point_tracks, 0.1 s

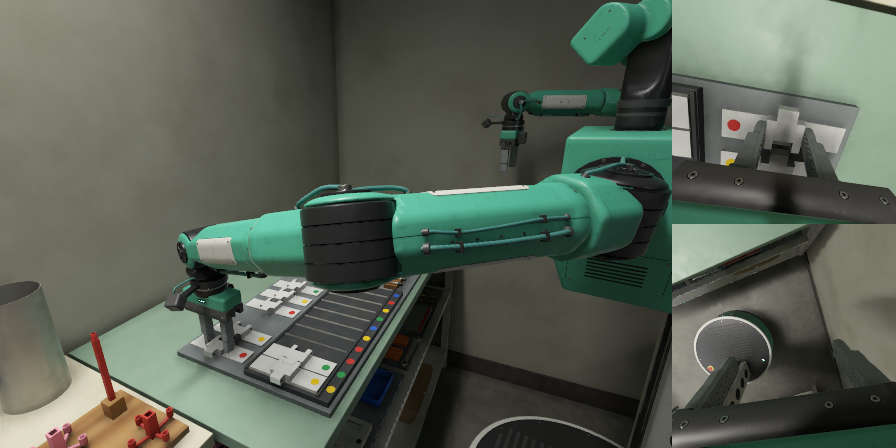R 598 -202 1208, 4 95 30, 61 -26 75, 110. L -237 239 706, 3 95 31, -89 -12 45, 41. Base. Camera 465, -4 -95 -30
0: (511.2, 129.2, 1.172)
1: (502.5, 167.6, 1.159)
2: (511.6, 162.5, 1.256)
10: (209.9, 288.1, 0.669)
11: (207.3, 337.0, 0.719)
12: (229.4, 345.2, 0.692)
base: (0.000, 0.000, 0.000)

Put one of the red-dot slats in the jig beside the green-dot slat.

0: (511.2, 129.1, 1.171)
1: (502.5, 167.6, 1.159)
2: (511.6, 162.4, 1.256)
10: (209.4, 279.2, 0.663)
11: (208.4, 329.8, 0.711)
12: (227.1, 336.4, 0.688)
